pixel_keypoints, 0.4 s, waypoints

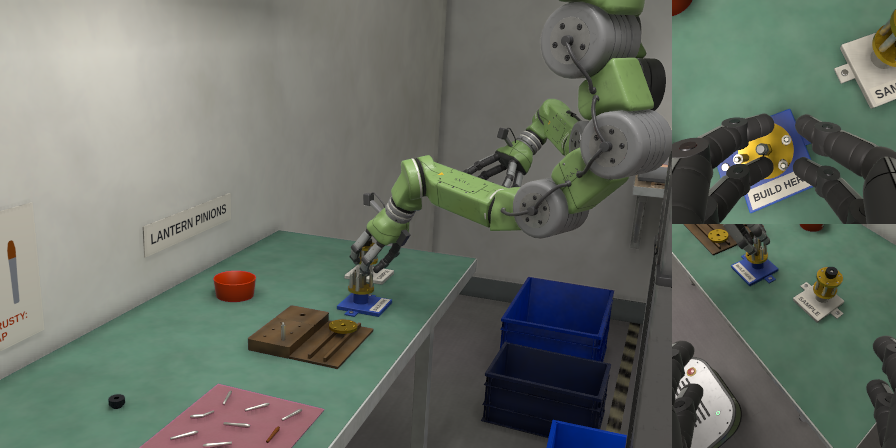R 357 -80 1764, -69 72 -10, -46 -33 83, 126, tips 18 -74 147, 18 74 147, -18 74 147, -18 -74 147. L 70 86 1599, -39 71 59, 71 -17 68, 15, tips 18 16 147, 18 -15 147, -18 -16 147, -18 15 147. Base. Camera 1407, 2 -96 -27

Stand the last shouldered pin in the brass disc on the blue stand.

R678397500665463500627437500 L546483478529539481516545478t500502500i500498500m500497500r500502500 B500500500
